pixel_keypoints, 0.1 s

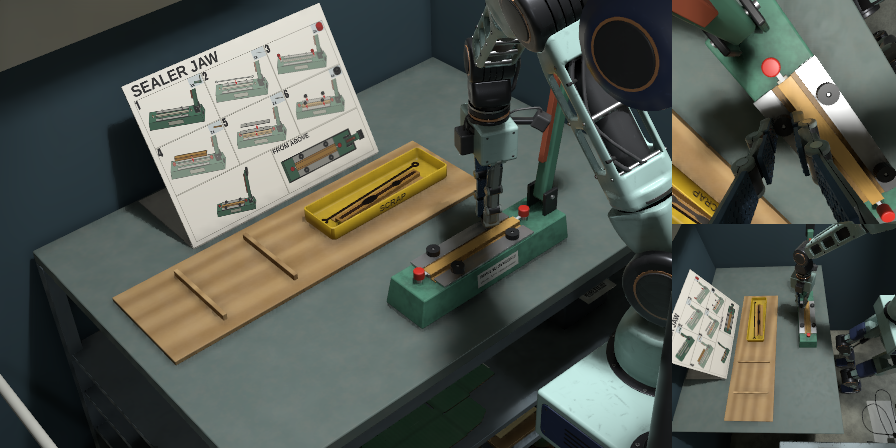R 247 -23 1732, 8 79 61, 26 58 -77, 19. Base. Camera 1151, -8 -79 -61

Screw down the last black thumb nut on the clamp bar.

R650386500646470498653485502 B500500500
